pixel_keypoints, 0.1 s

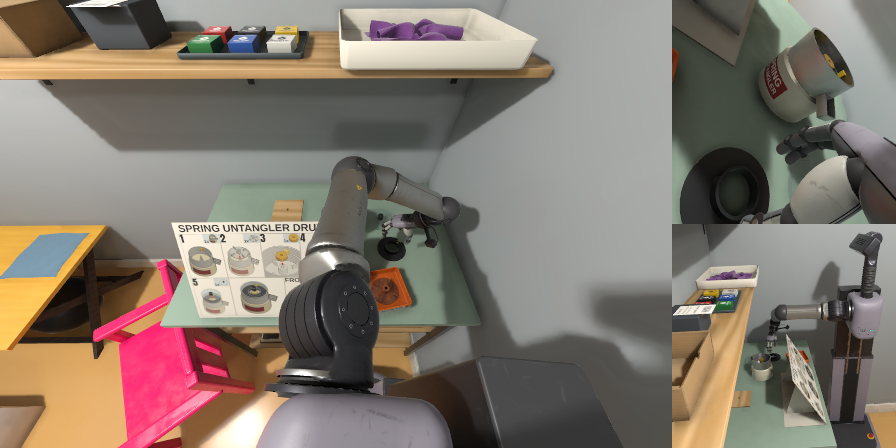R 202 46 755, 0 62 78, -88 -37 30, 60, tips 12 3 104, 20 76 106, 6 76 105, -8 34 55. Base. Head -86 52. Camera 694, 0 -62 -78

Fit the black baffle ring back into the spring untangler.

R567485504571528501545512505t500500500i500499500m500500500r500500499 B500500500
